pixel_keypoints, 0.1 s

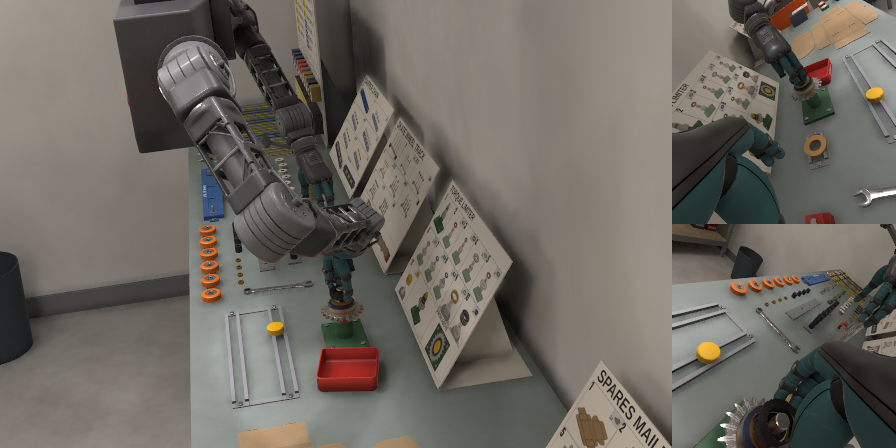R 10 140 1862, 9 91 41, -40 -34 85, 44, tips 15 15 125, 25 74 126, 5 74 126, -10 43 56. L -49 -42 2133, 10 91 41, -48 -32 82, 96, tips 15 12 123, 23 -106 124, 6 -106 125, -10 -40 66. Camera 1024, -9 -91 -41

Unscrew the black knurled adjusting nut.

R499522501507609498501587503t500496500i501504500m500504500r499500500 L474405500t500500500i500500500r500500500
